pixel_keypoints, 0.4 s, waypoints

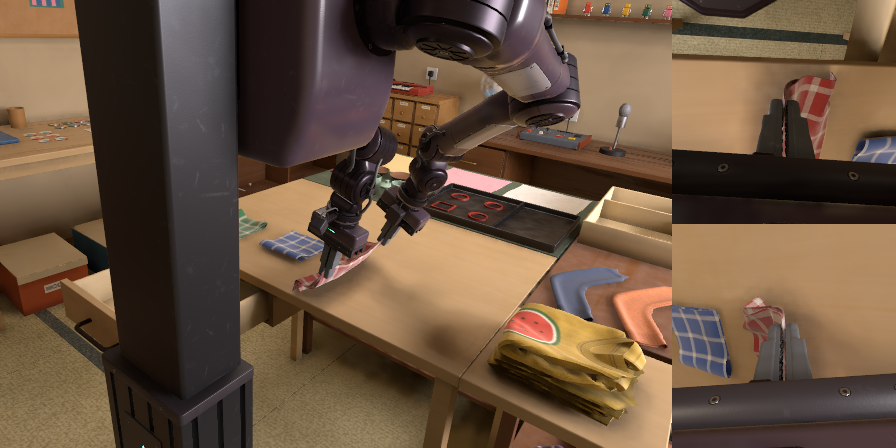R 115 34 1154, -38 68 62, 68 66 -31, 3. L -19 94 991, -24 83 50, -76 -48 44, 3. Base. Camera 1332, 6 -92 -39

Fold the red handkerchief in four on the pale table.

R577482498551533495555540497 L511514494494583494499590497 B500500500
